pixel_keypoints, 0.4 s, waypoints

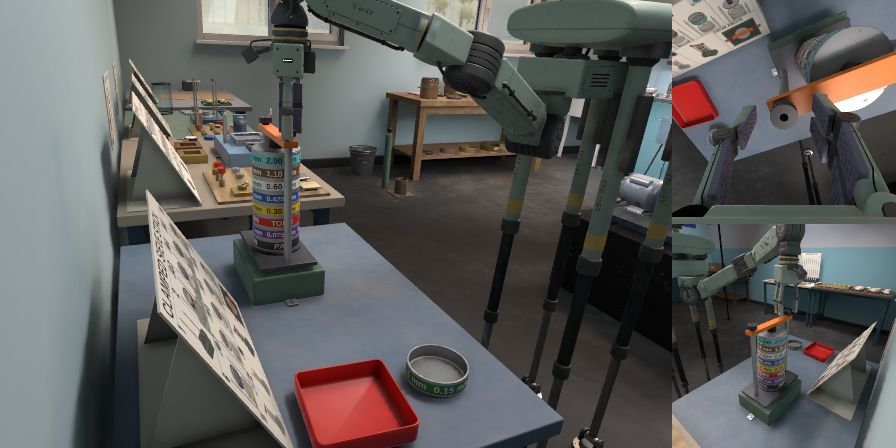R -89 -184 884, -5 93 36, -1 -36 93, 56. Base. Camera 525, 5 -93 -37

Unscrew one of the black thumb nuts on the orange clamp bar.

R453254500442355526462353475
